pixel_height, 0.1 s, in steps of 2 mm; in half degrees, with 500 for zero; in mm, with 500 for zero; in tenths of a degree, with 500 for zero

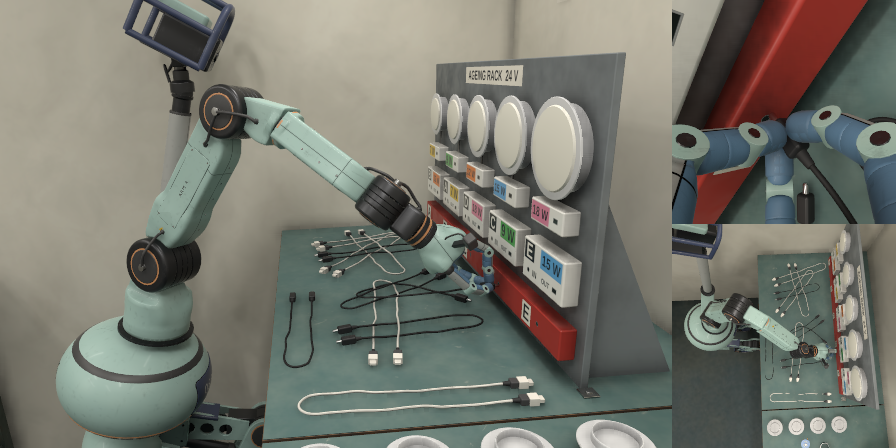R 262 386 878, 76 65 5, -65 76 -5, 5, tips 0 -7 141, 12 4 144, -12 3 143. Base. Camera 1252, -1 29 96, 100 4 0

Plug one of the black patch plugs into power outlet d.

R483282433500500500495t500505497i480494488m520494488 B500500500
